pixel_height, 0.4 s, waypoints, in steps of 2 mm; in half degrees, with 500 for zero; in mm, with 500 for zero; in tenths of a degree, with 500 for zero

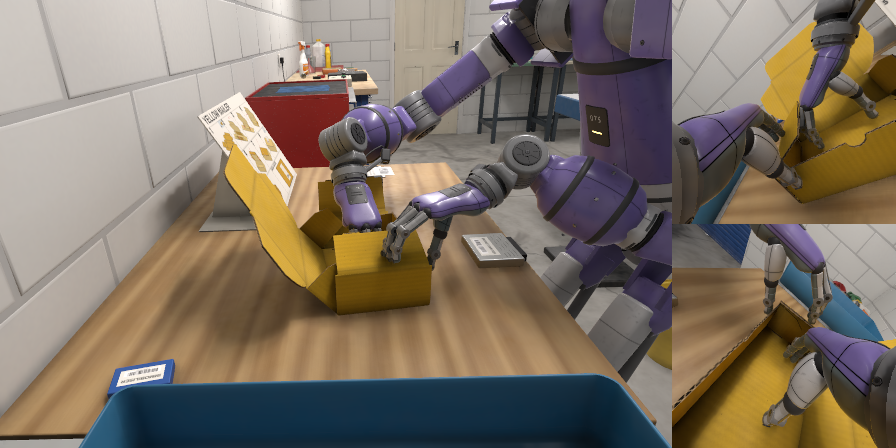R 40 376 710, 0 100 0, 19 0 -98, 88, tips 15 -5 124, 21 98 125, 4 98 125, -13 99 122. L 109 329 625, -39 91 -15, 87 42 27, 67, tips 16 -10 128, 20 -93 126, 4 -91 126, -13 -92 121. Base. Camera 1210, -2 39 92, 100 4 0

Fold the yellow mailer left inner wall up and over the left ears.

R366253422500500500478t500513500i500487500m500488500r500489500 L413257439500500499527t500518496i501490499m500489499r500491500 B500500500
